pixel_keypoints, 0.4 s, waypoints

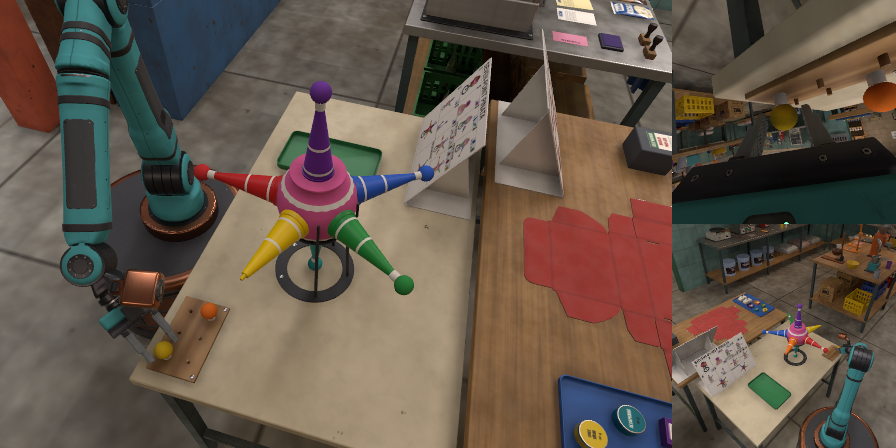R -365 257 911, 59 80 13, 65 -56 51, 48. Base. Camera 928, 6 -64 -77

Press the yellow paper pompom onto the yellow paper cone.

R291620501322693512334679490 B500500500
